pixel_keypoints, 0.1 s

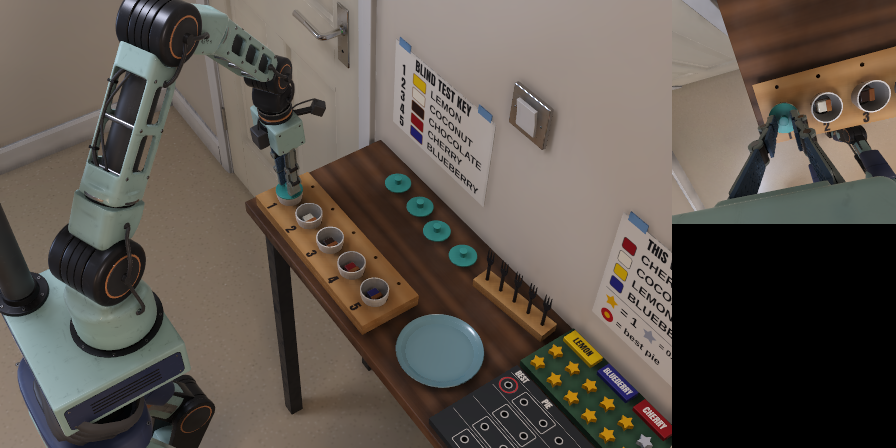R -95 -88 1789, 9 63 77, 55 61 -57, 24. Base. Camera 2164, -2 -67 -74

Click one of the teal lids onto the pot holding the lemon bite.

R448353490450409491461429491
